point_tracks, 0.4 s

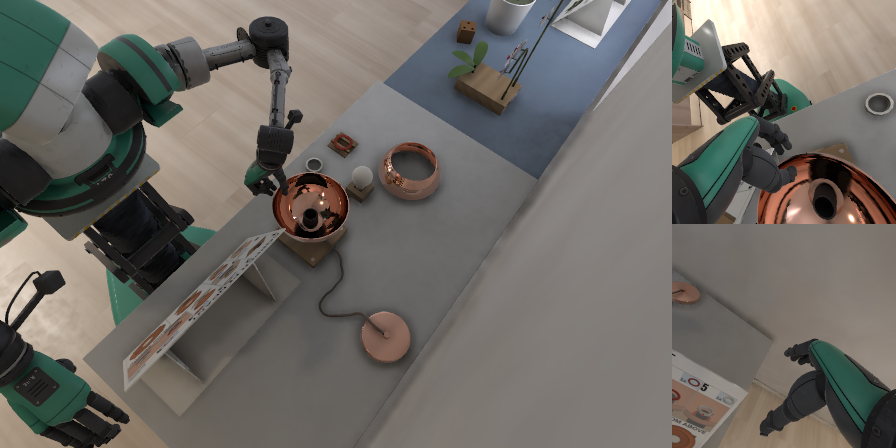R -365 258 657, -6 45 89, 78 58 -24, 96, tips 15 -12 123, 21 106 124, 4 106 125, -13 107 122, -28 104 102. L -146 -85 1089, 31 60 74, 85 17 -49, 24, tips 15 -27 124, 24 -66 125, 6 -67 125, -10 -40 66, -22 -39 59. Base. Camera 1100, 6 -45 -89
0: (51.4, 384.6, 0.550)
1: (68.9, 368.6, 0.671)
2: (118.2, 420.8, 0.643)
3: (0.015, -0.012, 0.123)
4: (0.021, 0.106, 0.124)
5: (0.004, 0.106, 0.125)
6: (-0.013, 0.107, 0.122)
7: (-0.028, 0.104, 0.102)
10: (255.1, 154.9, 1.000)
11: (283.5, 190.3, 1.078)
12: (269.5, 188.0, 1.100)
13: (0.015, -0.027, 0.124)
14: (0.024, -0.066, 0.125)
15: (0.006, -0.067, 0.125)
16: (-0.010, -0.040, 0.066)
17: (-0.022, -0.039, 0.059)
base: (0.000, 0.000, 0.000)

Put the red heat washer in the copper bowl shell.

0: (51.2, 384.5, 0.550)
1: (68.8, 368.6, 0.671)
2: (118.1, 420.8, 0.643)
10: (259.9, 136.1, 0.972)
11: (295.5, 170.4, 1.051)
12: (267.5, 170.0, 1.082)
13: (0.015, -0.007, 0.124)
14: (0.024, -0.087, 0.125)
15: (0.006, -0.087, 0.125)
17: (-0.021, -0.039, 0.059)
